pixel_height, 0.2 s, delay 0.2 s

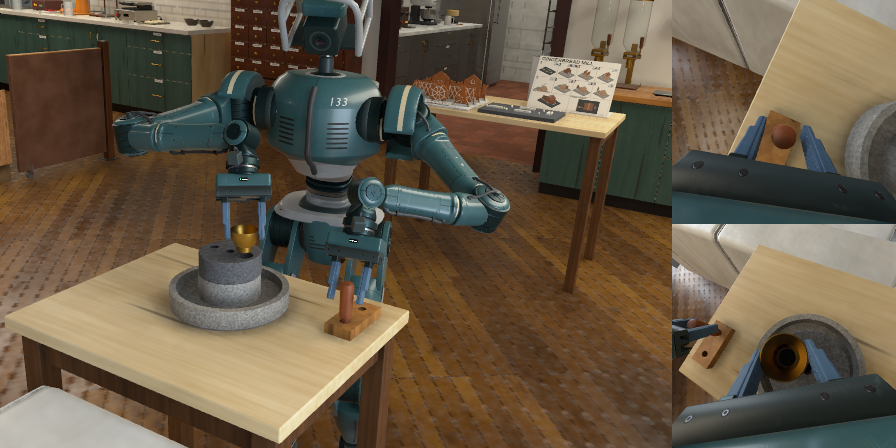R -158 507 1327, 10 83 -55, -99 1 -17, 57. L 51 597 1247, -15 88 -45, -95 0 32, 49. Base. Camera 676, 2 34 94, 100 -5 0

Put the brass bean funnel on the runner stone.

R243237159500500500490 L345295080 B500500500
